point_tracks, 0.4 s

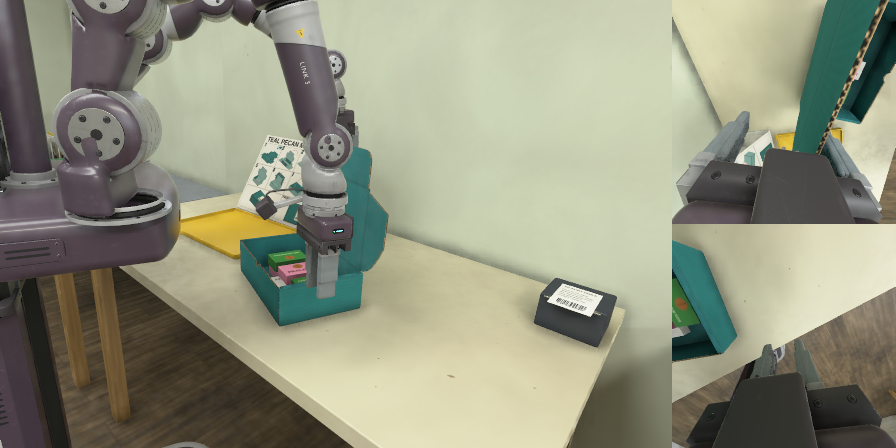R -25 97 654, -6 95 32, 46 31 -83, 30. L -4 -151 1000, 4 93 37, -89 20 -41, 94. Base. Camera 451, 5 -95 -32
0: (322.7, 212.1, 0.616)
1: (312.8, 277.1, 0.675)
2: (326.2, 290.4, 0.634)
10: (331.3, 111.2, 0.956)
11: (312.2, 164.9, 0.977)
12: (353.5, 158.3, 1.024)
base: (0.000, 0.000, 0.000)

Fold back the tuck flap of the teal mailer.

0: (323.3, 212.1, 0.617)
1: (313.2, 277.0, 0.676)
2: (326.7, 290.3, 0.635)
10: (331.8, 116.9, 0.953)
11: (317.3, 171.9, 0.980)
12: (357.8, 160.8, 1.023)
